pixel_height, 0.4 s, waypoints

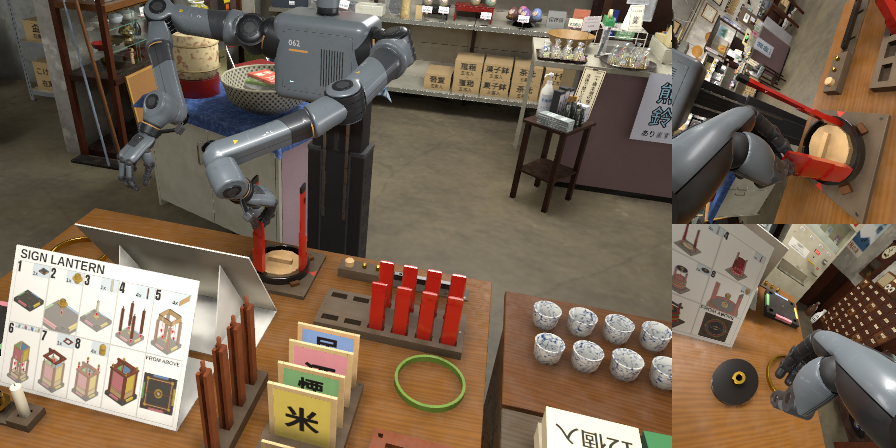R -519 730 1403, 0 100 0, -65 0 -76, 17, tips 17 30 123, 25 64 125, 6 63 125, -13 40 67. L -171 744 1233, -19 94 30, -73 7 -68, 1, tips 17 -38 124, 24 -57 125, 6 -56 124, -14 -43 57. Base. Camera 938, 2 51 86, 100 -4 0

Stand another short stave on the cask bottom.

R139182208500500500501t500500500i500501500r500500500 L259222188499504499499t504471486i499517493m500514493r500500500 B500500500
